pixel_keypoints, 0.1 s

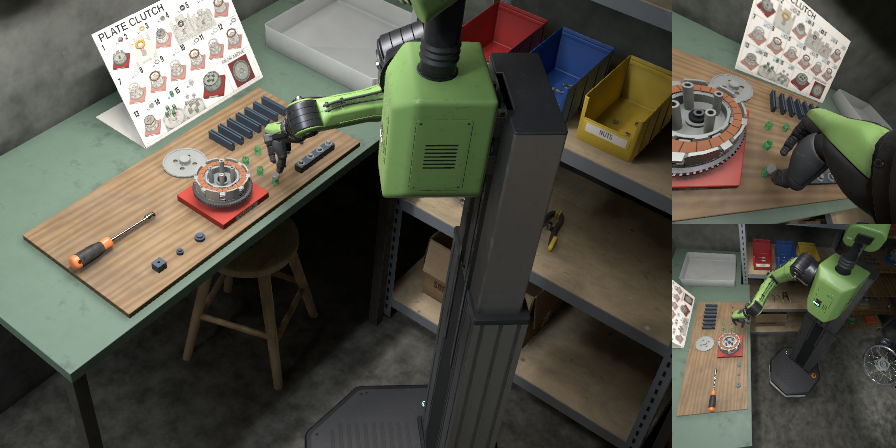R -139 -143 2162, -8 74 67, -41 -64 65, 14, tips 15 26 125, 15 67 126, 6 44 74, -10 41 66. Base. Camera 2317, 4 -73 -69

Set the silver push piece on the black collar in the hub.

R442348503443418502436403503t500500500i500500500m500500500r500500500 B500500500
